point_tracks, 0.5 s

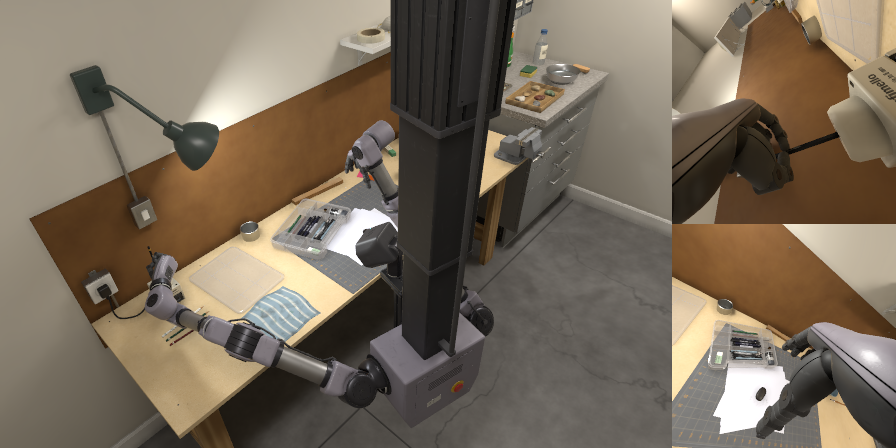R 76 -157 1657, 7 78 63, -51 -51 69, 96, tips 15 -12 123, 26 105 124, 5 106 125, -16 106 122, -40 102 103. L -616 123 1684, -75 -33 57, -61 67 -42, 0, tips 15 -36 108, 21 -51 110, 5 -45 63, -12 -43 56, -28 -40 51. Base. Camera 1293, -7 -78 -63
0: (356.1, 144.4, 1.581)
1: (367.3, 183.9, 1.616)
2: (348.5, 168.3, 1.697)
3: (0.015, -0.012, 0.123)
4: (0.026, 0.105, 0.124)
5: (0.005, 0.106, 0.125)
6: (-0.016, 0.106, 0.122)
7: (-0.040, 0.102, 0.103)
10: (173.4, 273.1, 1.616)
11: (151.0, 261.5, 1.680)
12: (155.5, 257.4, 1.688)
13: (0.015, -0.036, 0.108)
14: (0.021, -0.051, 0.110)
15: (0.005, -0.045, 0.063)
16: (-0.012, -0.043, 0.056)
17: (-0.028, -0.040, 0.051)
base: (0.000, 0.000, 0.000)

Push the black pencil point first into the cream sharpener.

0: (356.1, 144.4, 1.581)
1: (367.3, 183.9, 1.617)
2: (348.5, 168.2, 1.697)
10: (173.5, 273.3, 1.617)
11: (151.0, 261.7, 1.680)
12: (155.6, 257.5, 1.689)
13: (0.018, -0.045, 0.105)
14: (0.020, -0.041, 0.102)
16: (-0.012, -0.043, 0.055)
